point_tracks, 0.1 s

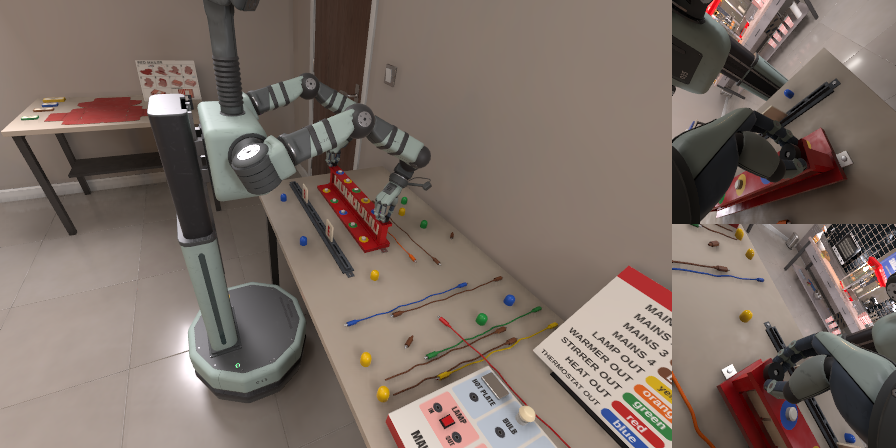R 165 -23 1030, -6 80 60, -75 36 -55, 20, tips 12 21 104, 20 53 105, 5 52 105, -8 34 53. L -15 -268 1345, -7 80 60, 75 -35 55, 20, tips 13 -16 104, 20 -45 106, 6 -51 105, -8 -34 55. Base. Camera 714, 7 -80 -60
0: (389.9, 185.3, 0.958)
1: (387.8, 214.3, 1.041)
2: (380.0, 218.3, 1.019)
3: (0.012, 0.021, 0.104)
4: (0.020, 0.053, 0.105)
5: (0.005, 0.052, 0.105)
6: (-0.008, 0.034, 0.053)
10: (333.3, 135.9, 1.273)
11: (334.9, 161.1, 1.356)
12: (328.1, 163.3, 1.334)
13: (0.013, -0.016, 0.104)
14: (0.020, -0.045, 0.106)
15: (0.006, -0.051, 0.105)
16: (-0.008, -0.034, 0.055)
base: (0.000, 0.000, 0.000)

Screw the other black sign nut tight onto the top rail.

0: (389.9, 185.2, 0.958)
1: (386.4, 214.9, 1.037)
2: (381.6, 217.5, 1.023)
3: (0.014, 0.036, 0.100)
4: (0.019, 0.045, 0.103)
5: (0.005, 0.047, 0.103)
6: (-0.008, 0.034, 0.051)
10: (333.3, 135.9, 1.274)
11: (333.6, 161.6, 1.352)
12: (329.6, 162.8, 1.339)
13: (0.014, -0.033, 0.101)
14: (0.018, -0.039, 0.102)
15: (0.005, -0.042, 0.102)
16: (-0.008, -0.034, 0.052)
